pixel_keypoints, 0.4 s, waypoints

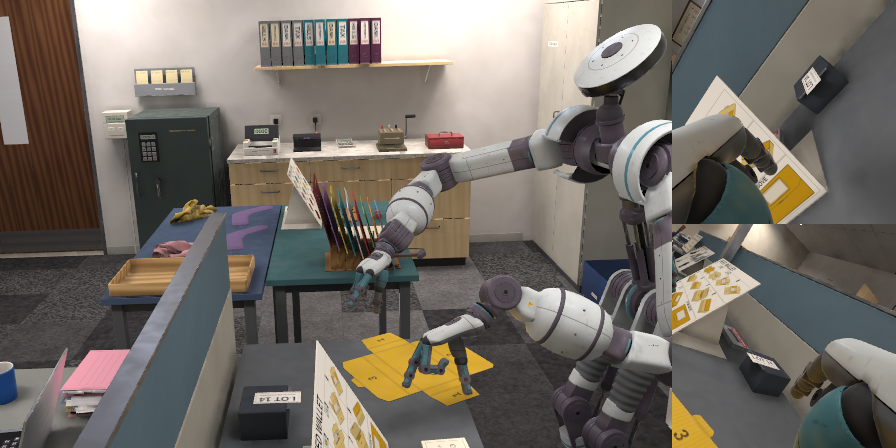R 80 232 1896, -24 97 -7, -56 -20 -81, 85, tips 21 -13 152, 22 129 153, 8 54 93. L 229 362 1512, -13 99 -9, 98 15 16, 85, tips 22 14 152, 22 -129 153, 8 -54 93. Base. Camera 1714, -3 -96 -28

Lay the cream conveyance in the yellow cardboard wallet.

R537559500537623502516617498t500500500i501500500m500500500 L608696453635781438584782441t500499500i501500500m500500500 B500500500
